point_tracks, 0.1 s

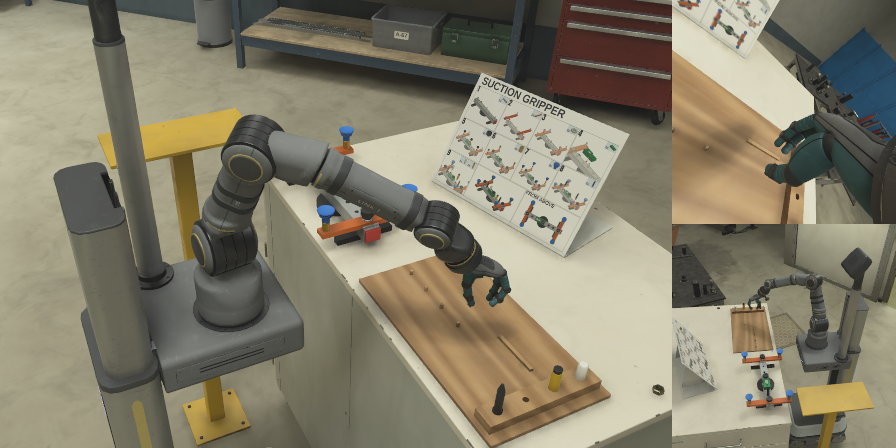R 261 136 1280, -1 82 57, 98 -12 18, 25, tips 13 21 104, 20 58 105, 5 58 105. Base. Camera 1885, 1 -82 -57
0: (489.4, 245.0, 1.211)
1: (468.9, 300.4, 1.276)
2: (492.3, 297.1, 1.284)
3: (0.013, 0.021, 0.104)
4: (0.020, 0.058, 0.105)
5: (0.005, 0.058, 0.105)
base: (0.000, 0.000, 0.000)

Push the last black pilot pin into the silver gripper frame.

0: (500.1, 271.3, 1.154)
1: (478.3, 327.9, 1.219)
2: (502.4, 324.0, 1.227)
